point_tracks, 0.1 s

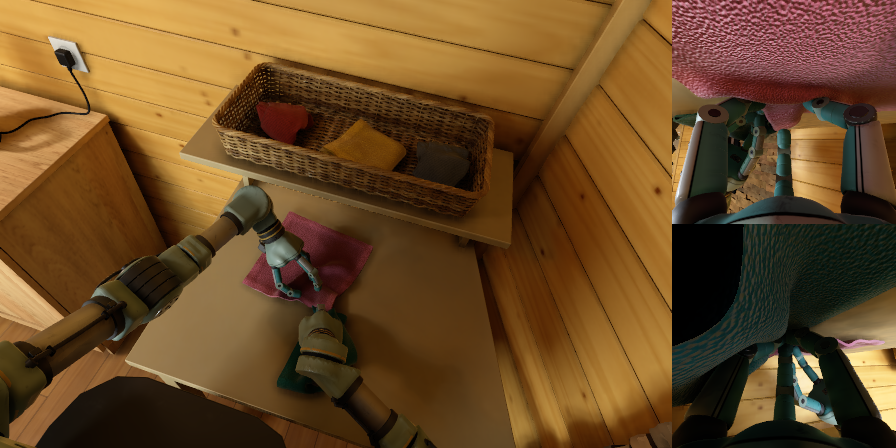R -37 221 915, -6 -5 100, -82 -56 -8, 0, tips 0 -3 147, 5 5 146, -5 5 148. L -67 147 958, 49 79 37, 20 -51 83, 49, tips 0 33 147, 27 -16 147, -29 -16 147. Base. Camera 874, 7 -61 -79
0: (319.8, 335.9, 0.795)
1: (322.4, 320.7, 0.915)
2: (315.3, 316.0, 0.914)
3: (0.000, -0.003, 0.147)
4: (0.005, 0.005, 0.146)
5: (-0.005, 0.005, 0.148)
10: (280.6, 245.3, 0.914)
11: (310.8, 274.7, 0.986)
12: (303.4, 292.8, 0.929)
13: (0.000, 0.033, 0.147)
14: (0.027, -0.016, 0.147)
15: (-0.029, -0.016, 0.147)
base: (0.000, 0.000, 0.000)

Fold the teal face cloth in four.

0: (319.8, 336.8, 0.800)
1: (332.7, 328.9, 0.922)
2: (305.2, 310.6, 0.917)
3: (0.000, 0.032, 0.118)
4: (-0.033, -0.019, 0.104)
5: (0.035, -0.020, 0.102)
10: (277.4, 245.6, 0.919)
11: (307.7, 274.2, 0.994)
12: (299.6, 293.7, 0.932)
13: (0.000, 0.038, 0.148)
14: (0.032, -0.013, 0.147)
